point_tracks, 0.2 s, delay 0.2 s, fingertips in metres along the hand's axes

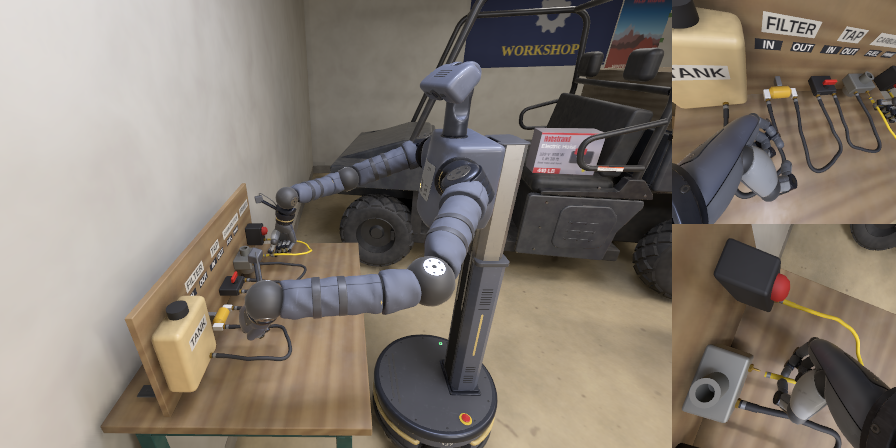R -220 118 1122, -31 93 -19, 14 24 96, 0, tips 19 37 107, 19 53 108, 7 45 62, -10 43 55, -23 42 50. L -154 217 791, 36 27 89, 89 -38 -25, 11, tips 18 -28 107, 17 -65 108, 7 -43 74, -10 -40 66, -22 -39 59. Base. Camera 655, -2 -90 -44
0: (283.2, 224.7, 1.145)
1: (270.3, 256.6, 1.113)
2: (272.2, 257.4, 1.132)
3 thumb: (0.019, 0.037, 0.107)
4 index: (0.019, 0.053, 0.108)
5 middle: (0.007, 0.045, 0.062)
6 ring: (-0.010, 0.043, 0.055)
7 little: (-0.023, 0.042, 0.050)
10: (241.2, 310.8, 0.684)
11: (277.0, 310.1, 0.787)
12: (266.4, 314.0, 0.795)
13 thumb: (0.018, -0.028, 0.107)
14 index: (0.017, -0.065, 0.108)
15 middle: (0.007, -0.043, 0.074)
16 ring: (-0.010, -0.040, 0.066)
17 little: (-0.022, -0.039, 0.059)
base: (0.000, 0.000, 0.000)

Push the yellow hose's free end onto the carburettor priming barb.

0: (283.9, 226.0, 1.143)
1: (268.3, 257.0, 1.114)
2: (270.5, 257.8, 1.133)
3 thumb: (0.019, 0.050, 0.098)
4 index: (0.022, 0.040, 0.100)
7 little: (-0.022, 0.042, 0.050)
10: (241.2, 310.5, 0.684)
11: (277.0, 309.9, 0.787)
12: (266.3, 313.8, 0.795)
17 little: (-0.021, -0.039, 0.059)
